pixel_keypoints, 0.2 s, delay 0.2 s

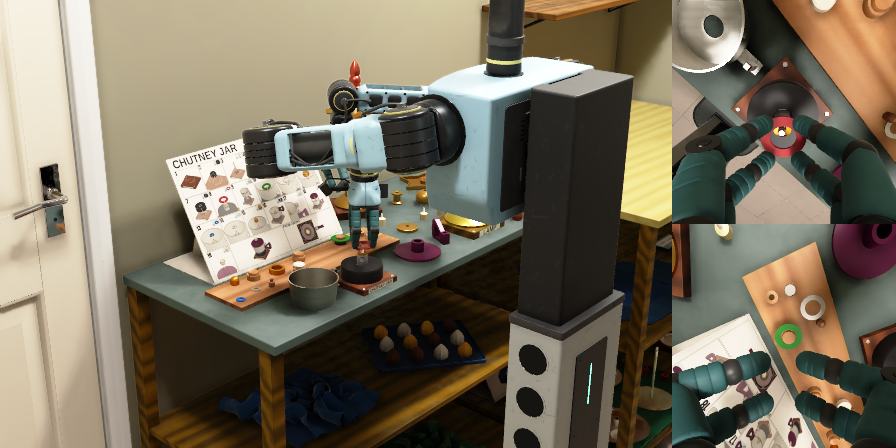R 15 -72 2274, 0 93 36, 41 33 -85, 17, tips 19 -17 109, 19 16 109, -19 16 109, -19 -16 109. L 57 31 2098, 0 93 36, -7 -36 93, 15, tips 19 15 131, 19 -17 131, -19 -16 131, -19 15 131. Base. Camera 887, -1 -93 -36

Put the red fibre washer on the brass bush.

R506375500504449499508454501t500501499i500500500m500500500r500500500 L526442501525521498526526504t500493498i500510496m500511496r500490496 B500500500
